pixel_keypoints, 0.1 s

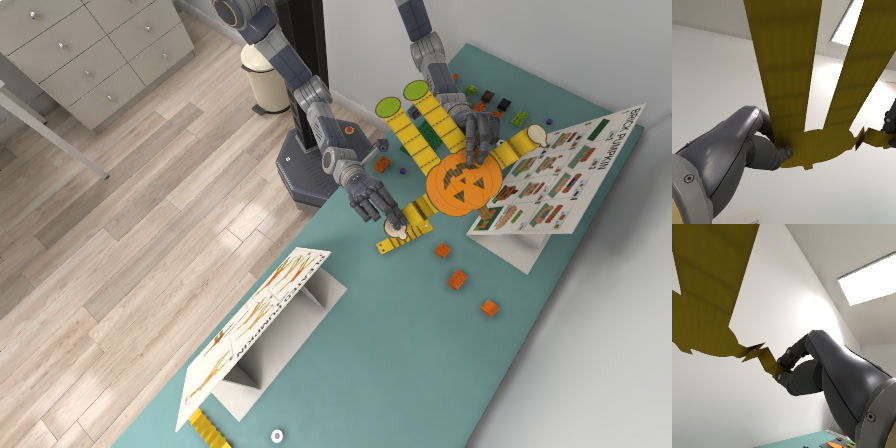R 124 -3 662, 58 80 -14, -14 -7 -99, 0, tips 15 41 124, 23 50 125, 7 52 124, -10 40 57, -21 39 52. L 280 -131 672, 0 96 -28, -6 28 96, 0, tips 15 -41 124, 26 -50 125, 5 -52 125, -9 -41 58, -20 -38 54. Base. Camera 920, -4 -37 -93

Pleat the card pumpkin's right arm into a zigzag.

R527424490561495497564493487t505530483i496484492m497486491r500500500l500501499 L629327500633406500638399500t505468483i493517492m501514491r500500500l501500500 B500500500
